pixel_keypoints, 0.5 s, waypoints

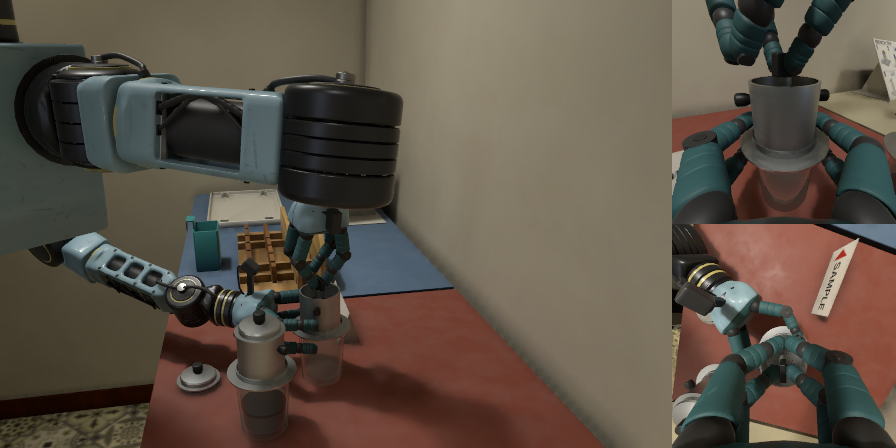R -32 73 814, -8 89 46, 88 -15 46, 0, tips 18 -5 131, 19 8 131, -19 9 132, -19 -11 132. L -28 155 826, 96 12 -25, -28 31 -91, 55, tips 19 36 130, 19 -35 131, -19 -39 131, -19 41 131. Base. Camera 498, 0 -95 -32

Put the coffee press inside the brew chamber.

R483478505476582511489581503t500503499i500496499m500493498r500507497 L410628500474661508487634492t500481496i500530492m500531493r500469494 B500500500
